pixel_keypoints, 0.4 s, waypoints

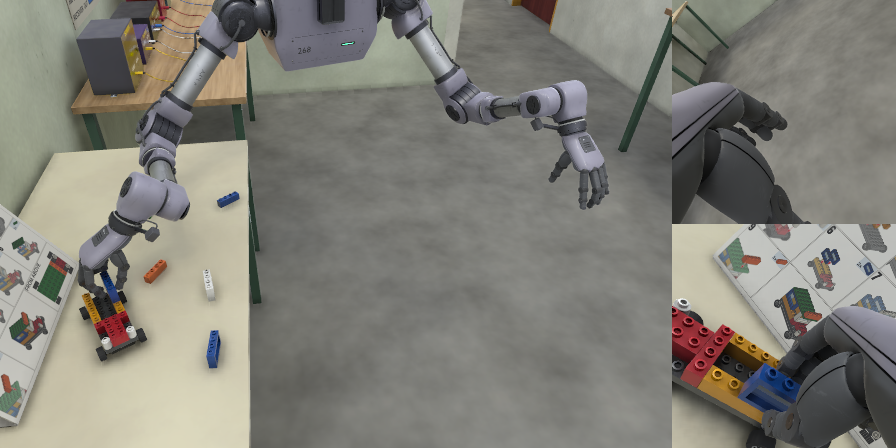R -479 134 1078, -5 81 58, -84 28 -47, 20, tips 15 29 124, 22 64 125, 5 65 125, -11 40 66, -27 38 59. L 568 -81 1241, 0 78 62, -39 -57 72, 96, tips 15 12 123, 26 -105 124, 5 -106 125, -16 -106 122, -40 -102 103. Base. Camera 846, 0 -78 -62

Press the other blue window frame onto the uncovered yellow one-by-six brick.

R261523496t500500500i500501500m500500500r500500500l500500500 L745385500 B500500500
